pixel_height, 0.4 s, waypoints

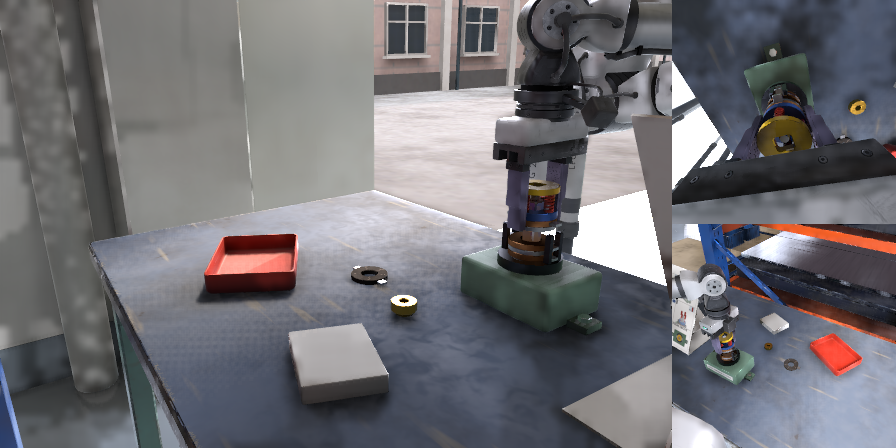R 241 192 616, 0 100 0, -86 0 -51, 54. Base. Camera 311, -1 30 95, 100 3 0

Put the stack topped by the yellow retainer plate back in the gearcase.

R533227102500500500494 B500500500
